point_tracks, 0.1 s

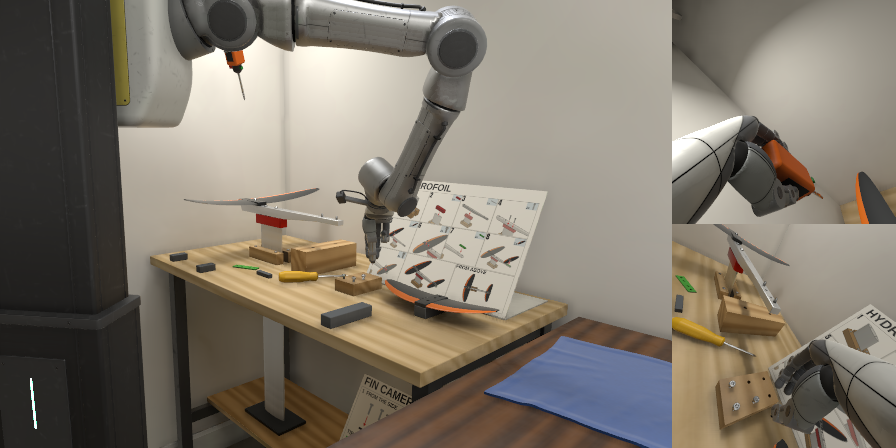R 90 76 1293, 0 97 22, 10 -22 97, 22, tips 15 32 134, 26 69 136, 7 70 136, -11 44 71. L -308 -531 1553, 14 84 52, -54 51 -67, 36, tips 14 -24 134, 26 -76 136, 7 -77 136, -12 -69 132. Base. Camera 391, 0 -99 -17
0: (372.2, 206.1, 1.266)
1: (371.2, 256.1, 1.273)
2: (371.7, 251.4, 1.313)
3: (0.015, 0.032, 0.134)
4: (0.026, 0.069, 0.136)
5: (0.007, 0.070, 0.136)
6: (-0.011, 0.044, 0.071)
10: (221.2, 1.3, 1.490)
11: (225.2, 46.8, 1.534)
12: (237.7, 41.6, 1.572)
13: (0.014, -0.024, 0.134)
14: (0.026, -0.076, 0.136)
15: (0.007, -0.077, 0.136)
16: (-0.012, -0.069, 0.132)
base: (0.000, 0.000, 0.000)

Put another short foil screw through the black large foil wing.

0: (371.0, 207.3, 1.267)
1: (369.9, 257.2, 1.274)
2: (370.5, 252.5, 1.314)
3: (0.015, 0.032, 0.135)
4: (0.026, 0.070, 0.136)
10: (221.2, 0.9, 1.490)
11: (226.9, 45.8, 1.539)
12: (236.1, 42.0, 1.566)
13: (0.020, -0.061, 0.120)
14: (0.023, -0.055, 0.129)
15: (0.006, -0.061, 0.129)
16: (-0.012, -0.071, 0.132)
